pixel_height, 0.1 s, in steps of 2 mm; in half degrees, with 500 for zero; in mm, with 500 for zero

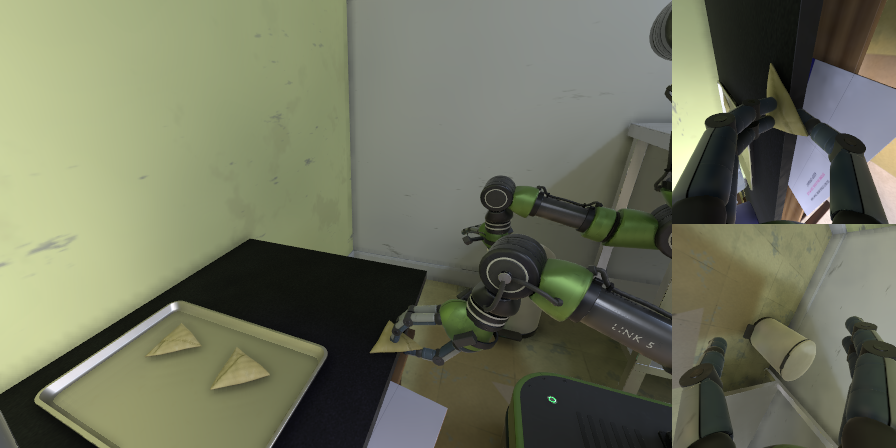R 413 462 839, 2 76 65, -21 -63 75, 126, tips 0 -75 146, 12 74 147, -12 74 147. L 107 417 437, -74 58 35, 52 82 -24, 17, tips 0 18 146, 12 -16 148, -12 -17 147. Camera 1003, -2 39 92, 100 4 0

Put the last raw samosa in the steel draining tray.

R478251270i500500500m500500500 L405340293500500500483t500494500i500508499m500505499
